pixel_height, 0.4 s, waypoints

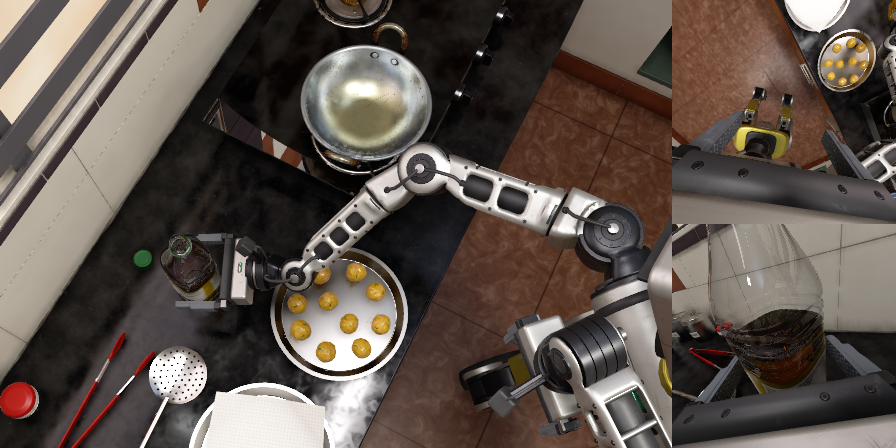R -219 1325 395, -98 21 4, 4 0 100, 110. L 287 976 150, 0 100 0, -30 0 95, 110. Camera 1436, 4 94 35, 100 -4 0

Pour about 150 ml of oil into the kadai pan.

R186272110500500500451 L530381460
